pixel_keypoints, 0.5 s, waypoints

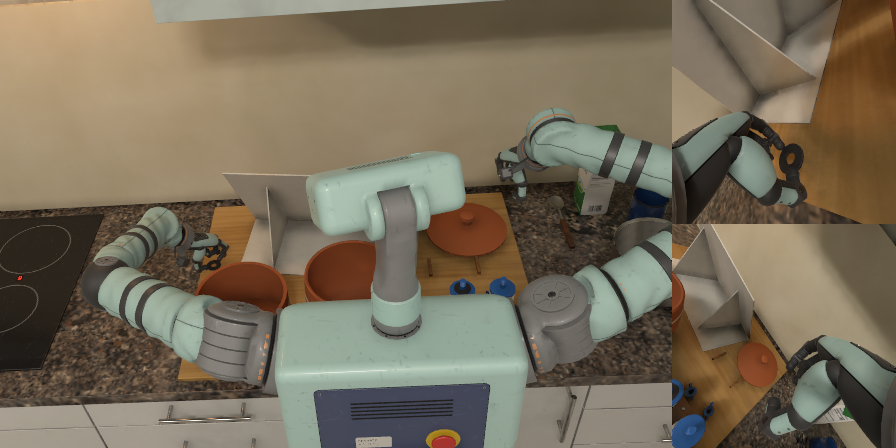R 320 -63 1231, 7 75 66, -24 -63 74, 26, tips 13 13 91, 13 66 92, 5 37 62. L -291 97 1576, 7 75 66, -71 50 -49, 17, tips 14 -18 91, 14 -58 92, 5 -37 55. Base. Camera 1127, -7 -75 -66

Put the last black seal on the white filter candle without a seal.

R678367500675458501666439498t500500500i500500500m500500500 L368502498375562500382554496t500497499i500504498m500500500 B500500500
